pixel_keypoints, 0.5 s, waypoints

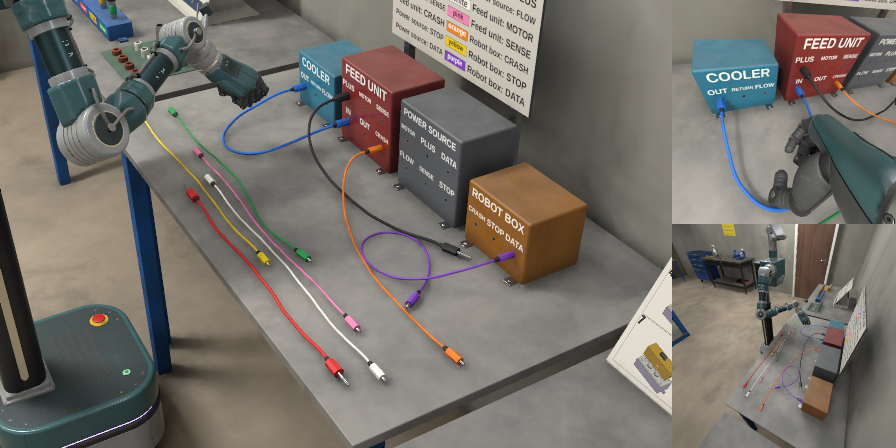R -202 -271 1964, -2 48 87, 98 16 -6, 14, tips 17 27 106, 17 67 107, 7 43 74, -10 40 66, -21 39 60. Base. Camera 989, 0 -82 -57

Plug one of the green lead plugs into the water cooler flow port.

R350241550342296543354293548t500500500i500500500m500500499r500500500l500500500 B500500500
